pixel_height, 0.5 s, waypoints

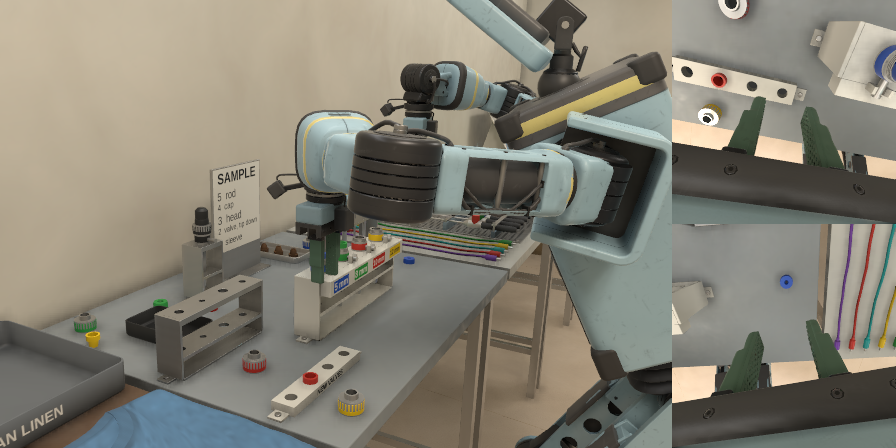R 198 257 1520, 0 100 0, 33 0 94, 44. L -11 345 996, 1 100 0, 47 0 88, 37. Base. Camera 501, 1 26 97, 100 -2 0

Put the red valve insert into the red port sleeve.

R415166244500500500500 L310350067
